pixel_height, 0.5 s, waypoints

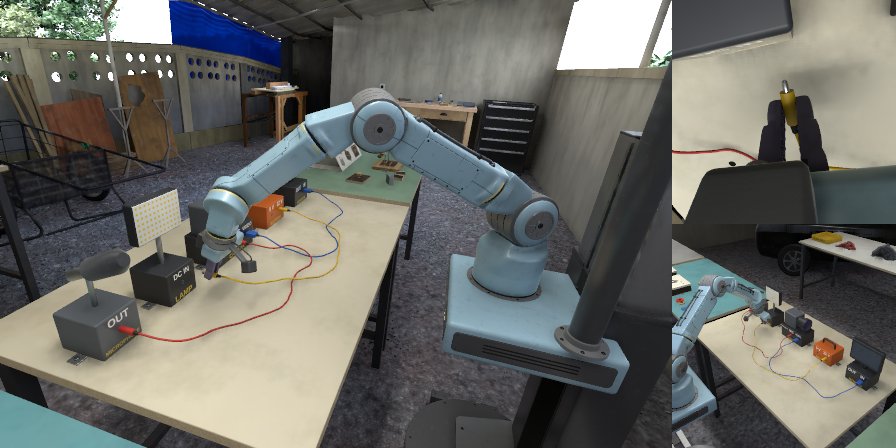R -262 444 713, -31 94 10, 29 -1 96, 10. Base. Camera 508, 2 40 92, 100 -5 0

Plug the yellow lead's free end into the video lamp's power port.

R196281052500500500490 B500500500
